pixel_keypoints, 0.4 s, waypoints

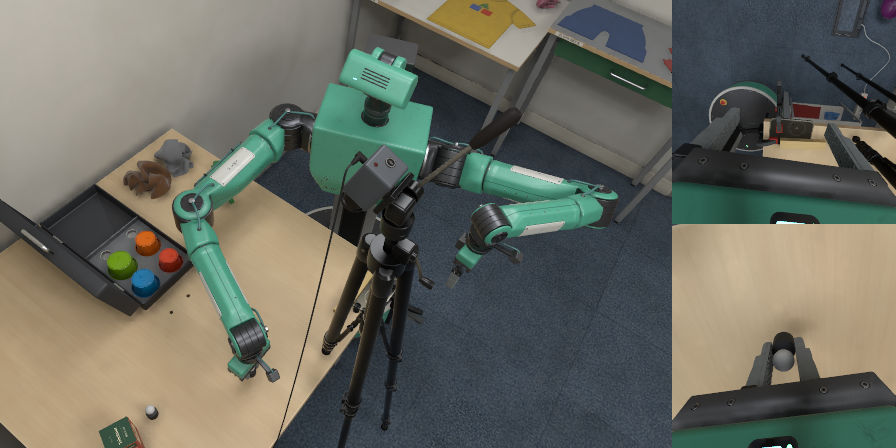R -226 384 1366, -11 58 81, -57 63 -53, 27. L 331 117 1351, -11 57 81, -64 59 -50, 110. Base. Camera 1418, 11 -58 -81

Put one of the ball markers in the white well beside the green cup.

R370625513379648510368663514 L640529500612589500637543500 B500500500
